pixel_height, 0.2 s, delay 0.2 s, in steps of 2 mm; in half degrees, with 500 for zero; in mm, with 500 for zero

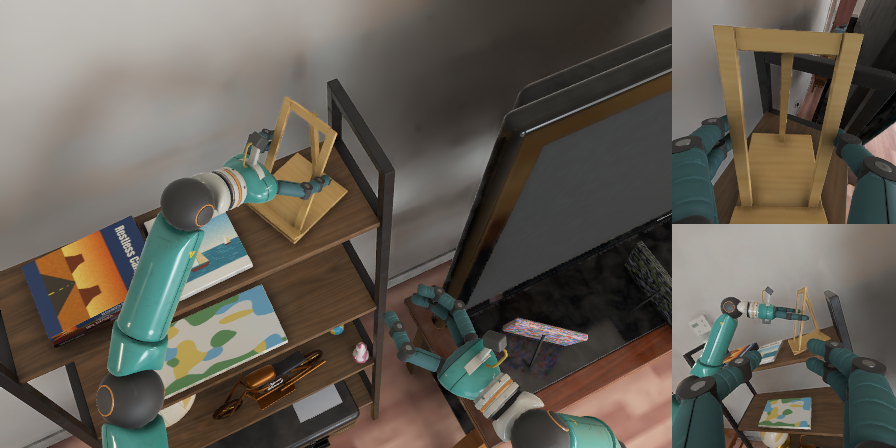R 99 855 323, -67 1 75, 70 35 62, 49, tips 0 -34 145, 12 33 147, -12 33 147. L -68 881 588, 58 51 64, 74 0 -67, 99, tips 0 58 146, 12 -57 147, -12 -58 147. Camera 2235, 0 88 47, 100 0 0

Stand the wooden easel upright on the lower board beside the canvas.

R408308690500500500499t500500500i500500500m500500500 L297162686500502500485t500478501i500518501m500519501
